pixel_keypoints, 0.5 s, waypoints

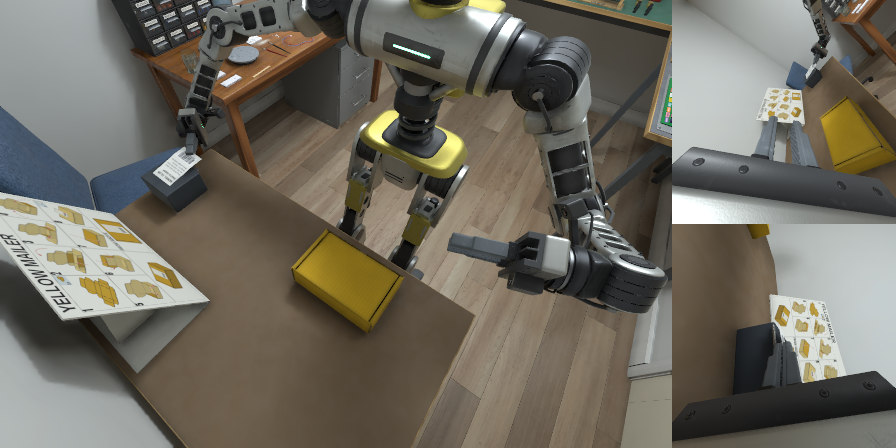R -418 -206 862, 14 86 -48, 2 -49 -87, 0. L 182 29 448, -93 -23 28, 21 29 93, 20. Base. Camera 691, 1 -56 -83

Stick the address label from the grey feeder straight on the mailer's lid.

R353323461349370454347365462 L710559499618532500622523500 B500500500
